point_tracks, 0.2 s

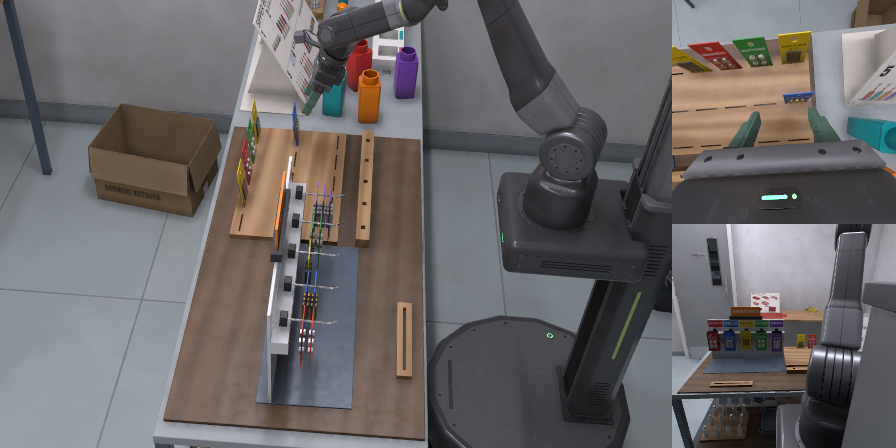R -66 -295 2103, -43 65 63, 6 -67 74, 68. Base. Camera 1375, 4 -73 -68
0: (328.6, 60.7, 2.027)
1: (305.8, 110.0, 2.070)
2: (308.8, 88.9, 2.135)
base: (0.000, 0.000, 0.000)

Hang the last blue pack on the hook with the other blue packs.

0: (327.3, 57.5, 2.047)
1: (304.6, 106.3, 2.090)
2: (307.8, 85.5, 2.155)
